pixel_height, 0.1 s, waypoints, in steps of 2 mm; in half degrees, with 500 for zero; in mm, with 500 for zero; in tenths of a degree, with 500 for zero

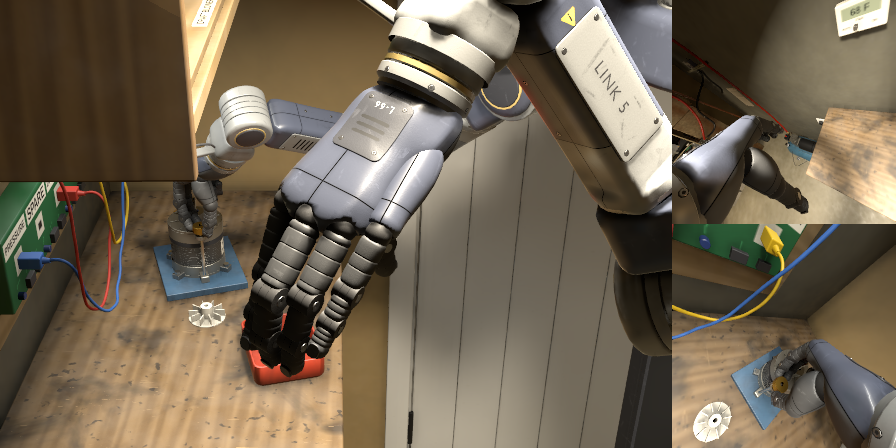R -214 700 1270, 0 100 0, -69 0 73, 20, tips 15 27 125, 24 61 125, 7 64 125, -10 40 66, -21 39 60. L -7 326 496, -7 100 6, 66 1 75, 96, tips 15 12 123, 21 -106 124, 4 -106 125, -13 -107 122, -28 -104 102. Base. Camera 1678, 0 48 88, 100 0 0

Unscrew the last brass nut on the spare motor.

R198223489500447500497t500503500i500497500m500499500r500500500l501500499 L326296676499500500500 B500500500
